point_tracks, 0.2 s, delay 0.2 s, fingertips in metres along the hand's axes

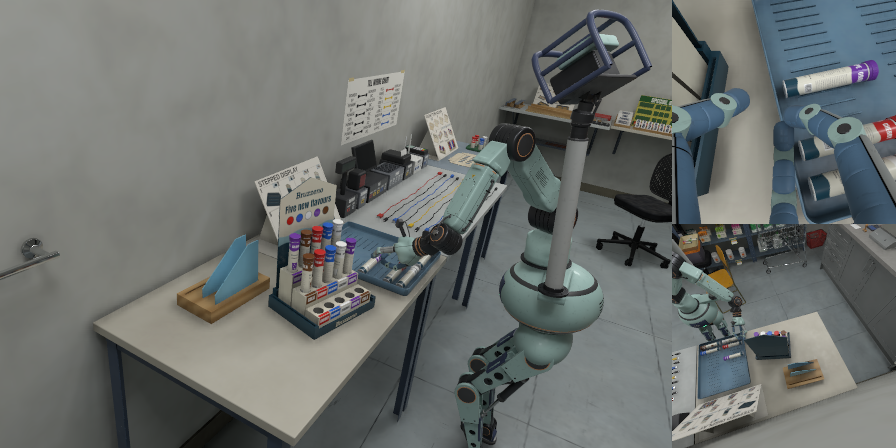R 154 111 1581, -64 27 72, 77 26 58, 22, tips 0 -39 146, 7 4 147, -8 4 147. Base. Camera 853, 11 -90 -41
0: (410.2, 248.7, 1.494)
1: (377.9, 255.8, 1.569)
2: (387.1, 258.7, 1.593)
3 thumb: (0.000, -0.039, 0.146)
4 index: (0.007, 0.004, 0.147)
5 middle: (-0.008, 0.004, 0.147)
base: (0.000, 0.000, 0.000)

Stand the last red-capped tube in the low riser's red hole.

0: (408.2, 238.4, 1.539)
1: (386.0, 256.8, 1.622)
2: (397.1, 261.4, 1.627)
3 thumb: (0.000, -0.040, 0.147)
4 index: (0.007, 0.005, 0.147)
5 middle: (-0.007, 0.004, 0.146)
